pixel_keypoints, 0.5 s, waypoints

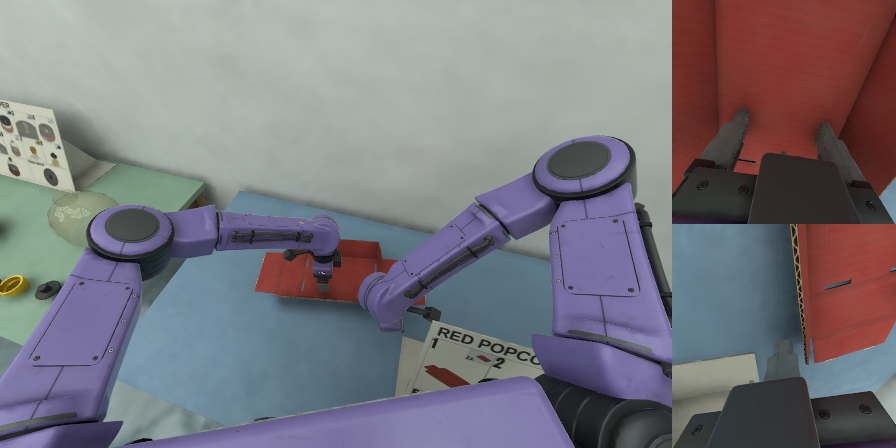R 154 236 634, 31 48 82, 8 -88 47, 0. L -31 151 733, 0 62 79, -8 79 -61, 80. Base. Head -8 52. Camera 685, 0 -62 -79

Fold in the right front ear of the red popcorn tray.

R555582565550604567550589570 L487545507487600506490554506 B500500500 E501500
